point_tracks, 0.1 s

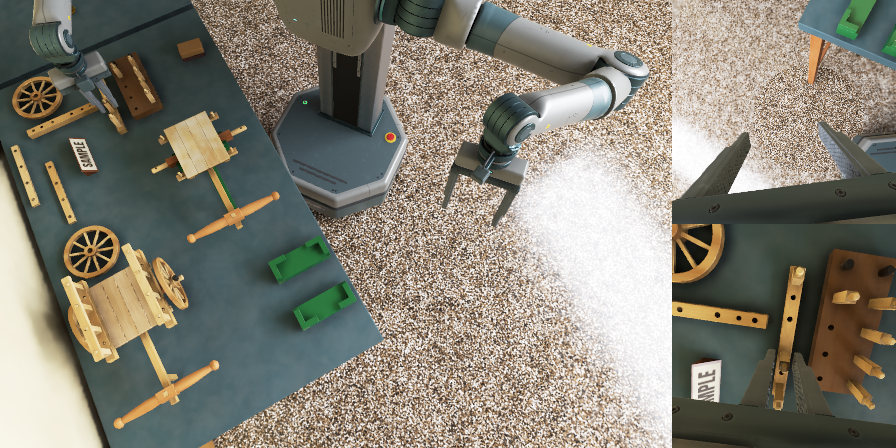R -646 -337 1255, 0 31 95, 88 -46 15, 26. L 295 -29 972, -1 58 82, -90 -35 24, 100. Base. Camera 1136, 0 -31 -95
0: (83.6, 77.4, 1.141)
1: (98.5, 107.1, 1.252)
2: (114.0, 100.3, 1.259)
10: (485.7, 172.8, 0.875)
11: (443.4, 200.2, 0.987)
12: (497.0, 219.2, 0.958)
base: (0.000, 0.000, 0.000)

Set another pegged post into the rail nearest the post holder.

0: (79.9, 73.3, 1.124)
1: (95.4, 103.8, 1.235)
2: (111.1, 96.9, 1.242)
10: (485.8, 172.6, 0.875)
11: (443.5, 200.1, 0.987)
12: (497.0, 219.1, 0.958)
